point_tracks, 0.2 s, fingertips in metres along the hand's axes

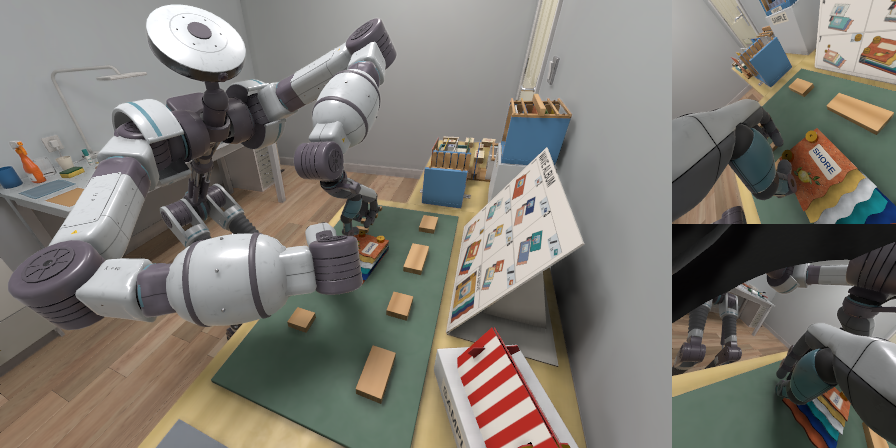R -36 94 740, 0 55 84, -14 -83 54, 5, tips 21 45 154, 29 71 155, 6 71 154. L 66 17 816, 4 87 50, -67 39 -63, 15, tips 24 -33 133, 26 -83 135, 9 -54 93. Camera 506, -7 -84 -53
0: (317.7, 236.1, 0.640)
1: (320.8, 265.5, 0.733)
2: (319.7, 256.5, 0.747)
3 thumb: (0.021, 0.045, 0.154)
4 index: (0.029, 0.071, 0.155)
5 middle: (0.006, 0.071, 0.154)
10: (359.2, 188.7, 0.756)
11: (355.2, 232.0, 0.805)
12: (363.2, 226.8, 0.827)
13 thumb: (0.024, -0.033, 0.133)
14 index: (0.026, -0.083, 0.135)
15 middle: (0.009, -0.054, 0.093)

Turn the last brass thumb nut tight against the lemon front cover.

0: (317.6, 236.2, 0.640)
1: (320.8, 265.5, 0.733)
2: (319.6, 256.5, 0.747)
3 thumb: (0.021, 0.046, 0.154)
4 index: (0.029, 0.070, 0.155)
5 middle: (0.006, 0.070, 0.154)
10: (359.3, 191.5, 0.760)
11: (355.6, 234.3, 0.810)
12: (363.1, 229.2, 0.831)
13 thumb: (0.024, -0.034, 0.132)
14 index: (0.027, -0.079, 0.134)
15 middle: (0.009, -0.054, 0.092)
